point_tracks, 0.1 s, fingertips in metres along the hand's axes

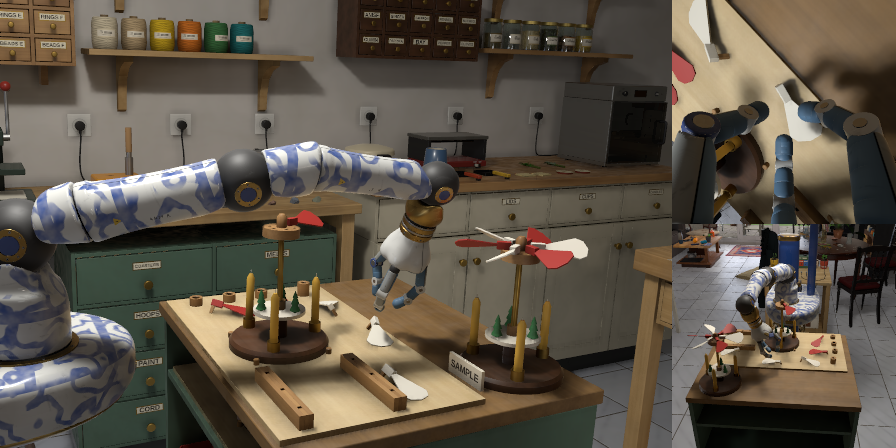R 91 136 1389, -31 81 50, 52 58 -62, 31, tips 0 -24 147, 20 12 147, -20 12 146. Base. Camera 519, 4 -97 -22
0: (407.9, 245.3, 1.329)
1: (376.8, 288.5, 1.405)
2: (392.7, 306.6, 1.373)
3 thumb: (0.000, -0.024, 0.147)
4 index: (0.020, 0.012, 0.147)
5 middle: (-0.020, 0.012, 0.146)
base: (0.000, 0.000, 0.000)

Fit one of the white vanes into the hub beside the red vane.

0: (400.0, 253.7, 1.340)
1: (371.4, 297.0, 1.417)
2: (387.3, 314.7, 1.384)
3 thumb: (0.000, -0.023, 0.147)
4 index: (0.020, 0.011, 0.147)
